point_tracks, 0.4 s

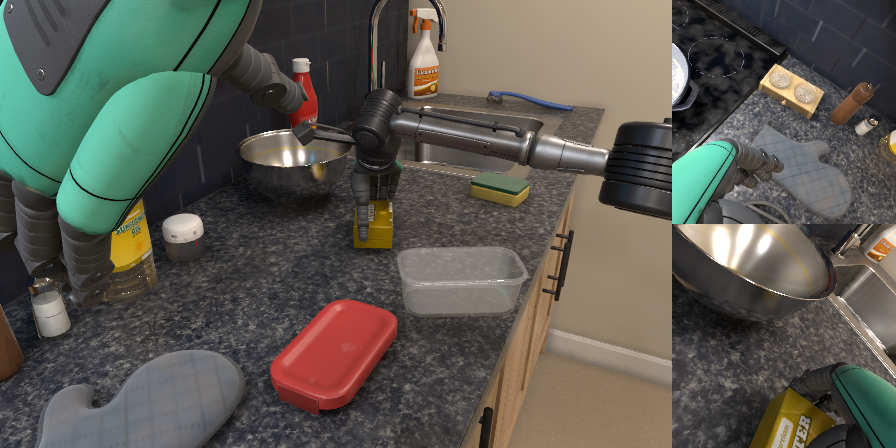R 48 -10 895, 0 90 44, 8 -44 89, 96, tips 16 -12 123, 21 101 125, 4 100 125, -13 100 121, -28 104 102. L -74 -32 256, 13 25 96, 86 -52 1, 96, tips 15 12 123, 21 -106 124, 4 -106 125, -13 -107 122, -28 -104 102. Camera 429, -3 -89 -45
0: (365.8, 147.5, 0.842)
1: (362.8, 233.0, 0.843)
2: (365.3, 202.7, 0.947)
3: (0.016, -0.012, 0.123)
4: (0.021, 0.101, 0.125)
5: (0.004, 0.100, 0.125)
6: (-0.013, 0.100, 0.121)
7: (-0.028, 0.104, 0.102)
10: (-12.3, -13.1, 0.141)
11: (283.1, 93.3, 0.257)
12: (72.2, 219.3, 0.255)
13: (0.015, 0.012, 0.123)
14: (0.021, -0.106, 0.124)
15: (0.004, -0.106, 0.125)
16: (-0.013, -0.107, 0.122)
17: (-0.028, -0.104, 0.102)

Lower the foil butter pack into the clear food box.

0: (369.6, 116.3, 0.810)
1: (372.7, 203.5, 0.816)
2: (363.2, 178.6, 0.909)
3: (0.015, 0.025, 0.127)
4: (0.021, 0.079, 0.128)
5: (0.004, 0.090, 0.125)
6: (-0.013, 0.093, 0.122)
7: (-0.028, 0.106, 0.101)
10: (-14.0, -15.2, 0.139)
11: (283.5, 92.4, 0.255)
12: (71.7, 219.0, 0.254)
